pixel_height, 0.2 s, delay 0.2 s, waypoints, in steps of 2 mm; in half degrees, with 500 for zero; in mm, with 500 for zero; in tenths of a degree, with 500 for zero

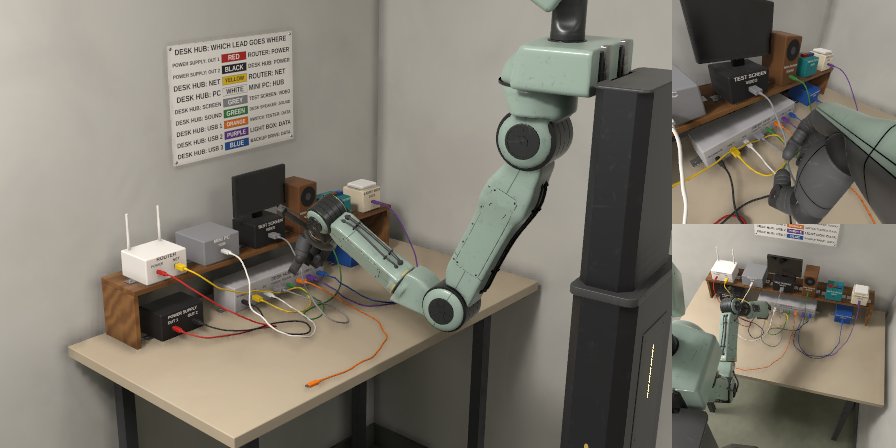R -97 829 2129, -43 89 16, 31 -2 95, 7, tips 22 38 129, 24 74 131, 8 52 90, -14 48 80. Base. Camera 1760, 0 32 95, 100 0 0

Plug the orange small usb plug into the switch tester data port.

R301292450499466495501t500500500i500500500m500500500r500500500 B499500500
